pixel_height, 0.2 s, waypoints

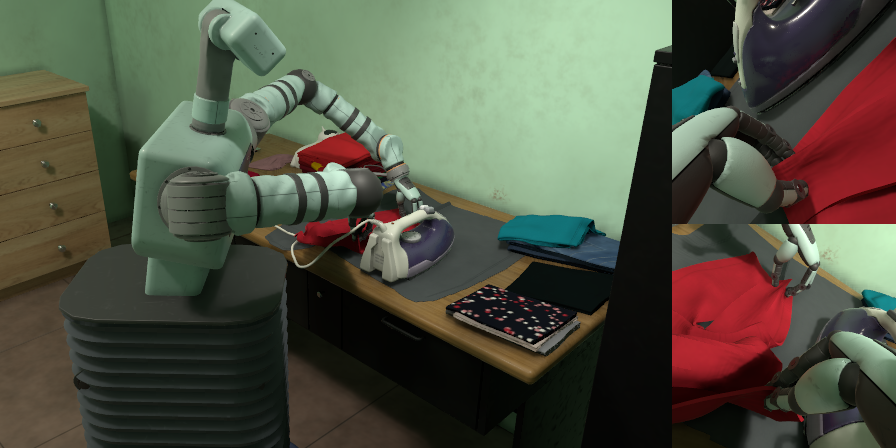R 46 735 1497, -16 98 15, 87 7 48, 0, tips 12 36 105, 19 44 106, 4 40 105. L 191 767 1665, 0 100 0, -69 0 72, 15, tips 12 -25 104, 18 -53 105, 4 -53 105. Camera 788, 0 42 91, 100 1 0

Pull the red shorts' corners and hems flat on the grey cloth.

R355235053500500500500t507544469i495468480m501488492 L407217025500500500501t500500500i500500500m500499500
